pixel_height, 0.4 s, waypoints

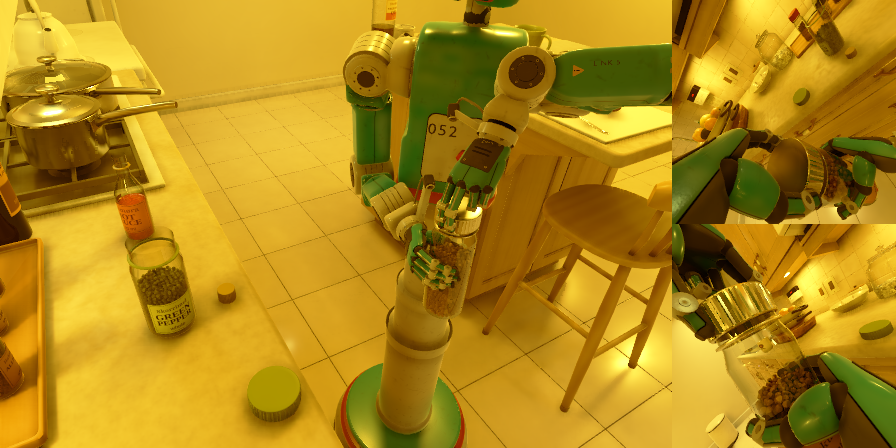R 165 376 433, 80 3 -60, -60 -6 -80, 40, tips 11 2 82, 14 54 82, 4 50 85, -8 52 81, -18 56 72. L 152 301 442, 0 100 1, 65 -1 76, 46, tips 12 -3 82, 15 -59 83, 2 -59 83, -6 -27 38, -14 -26 34. Camera 463, 1 59 81, 100 -2 0

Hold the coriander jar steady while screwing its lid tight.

R459263088500500500485t499537493i499483498m499477490r500494499l501495500 L458212162499596500485t500454481i499525495m501523494r500498499l500498499
